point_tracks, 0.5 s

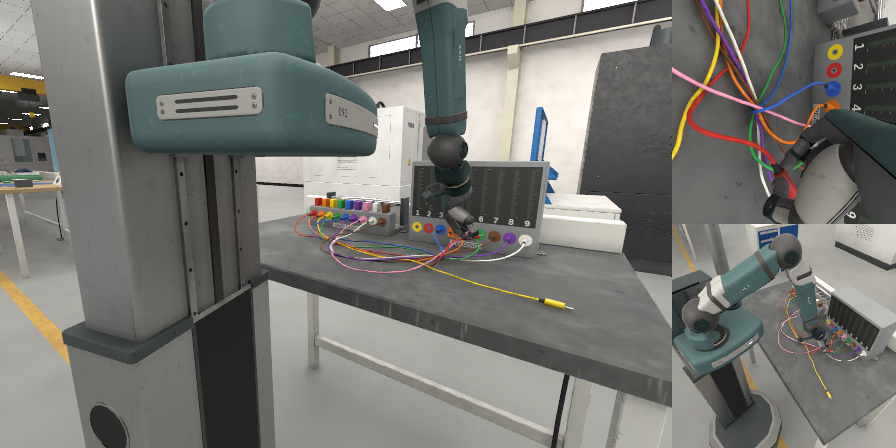R 326 39 750, 51 86 -7, 1 7 100, 1, tips 18 34 106, 19 57 108, 6 45 63. Base. Camera 260, 0 -98 -20
0: (444.0, 196.9, 0.758)
1: (472.7, 239.4, 0.739)
2: (469.0, 239.5, 0.761)
3: (0.018, 0.034, 0.106)
4: (0.019, 0.057, 0.108)
5: (0.006, 0.045, 0.063)
base: (0.000, 0.000, 0.000)

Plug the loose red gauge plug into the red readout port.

0: (417.1, 195.7, 0.808)
1: (447.3, 232.3, 0.795)
2: (442.5, 234.0, 0.814)
3: (0.018, 0.039, 0.104)
4: (0.019, 0.053, 0.106)
